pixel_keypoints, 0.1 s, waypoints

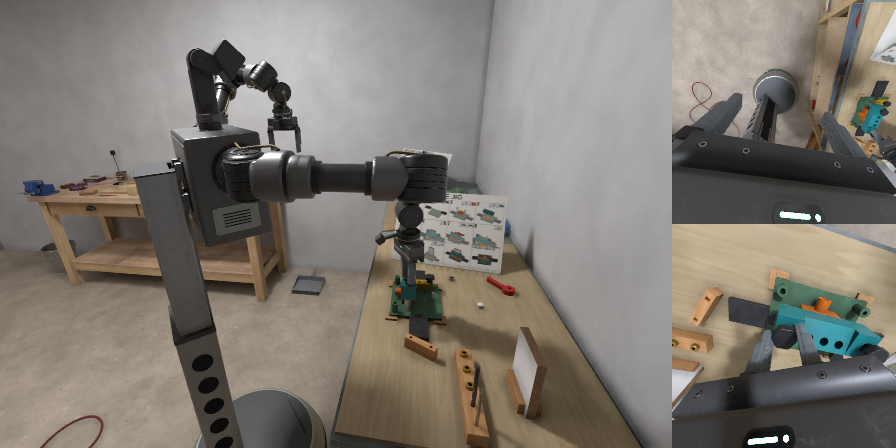R 222 162 1018, 7 93 36, -25 -33 91, 32. L -199 -297 1310, 6 93 37, 90 11 -42, 110. Base. Camera 691, -5 -93 -37

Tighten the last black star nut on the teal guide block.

R571524500576584496565570504 L446340500463387500436386501 B500500500
